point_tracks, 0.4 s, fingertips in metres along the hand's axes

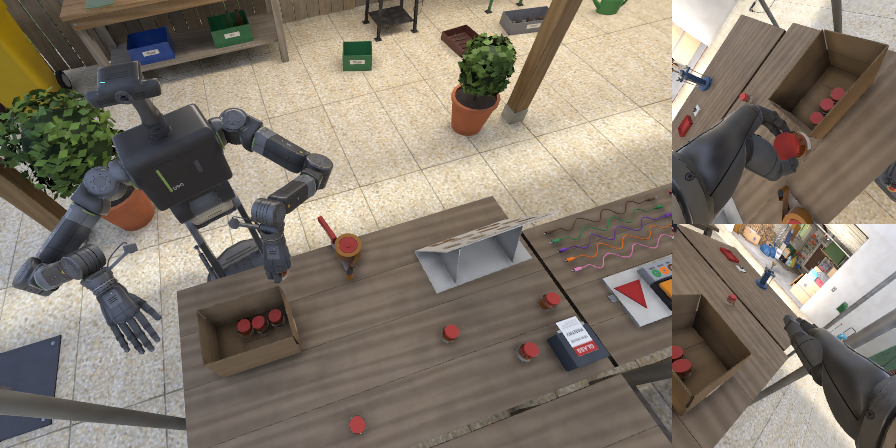R -513 266 950, 21 67 71, 61 48 -63, 30, tips 55 104 74, 27 145 96, 5 153 102, -17 142 101, -40 124 85. L -182 129 1079, 4 31 95, -3 -95 31, 39, tips 16 -20 124, 24 -73 125, 6 -75 125, -10 -43 56, -22 -42 51. Base. Camera 1281, -5 -54 -84
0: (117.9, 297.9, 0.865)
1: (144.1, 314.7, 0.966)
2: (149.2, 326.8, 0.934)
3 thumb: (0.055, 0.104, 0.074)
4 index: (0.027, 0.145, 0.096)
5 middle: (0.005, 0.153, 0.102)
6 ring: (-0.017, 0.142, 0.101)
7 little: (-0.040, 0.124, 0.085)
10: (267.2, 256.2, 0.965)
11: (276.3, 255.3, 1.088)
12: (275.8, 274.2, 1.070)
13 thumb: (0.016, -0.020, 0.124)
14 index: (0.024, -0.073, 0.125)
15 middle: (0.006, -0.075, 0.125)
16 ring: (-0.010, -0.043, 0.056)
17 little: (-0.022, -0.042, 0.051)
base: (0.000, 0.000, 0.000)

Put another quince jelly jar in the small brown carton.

0: (117.7, 297.9, 0.865)
1: (143.9, 314.7, 0.966)
2: (149.1, 326.8, 0.934)
6 ring: (-0.018, 0.145, 0.097)
7 little: (-0.040, 0.125, 0.084)
10: (228.3, 280.5, 0.938)
11: (244.0, 279.6, 1.058)
12: (241.5, 294.3, 1.045)
13 thumb: (0.018, -0.039, 0.120)
14 index: (0.023, -0.064, 0.123)
15 middle: (0.006, -0.065, 0.122)
16 ring: (-0.010, -0.044, 0.055)
17 little: (-0.021, -0.041, 0.052)
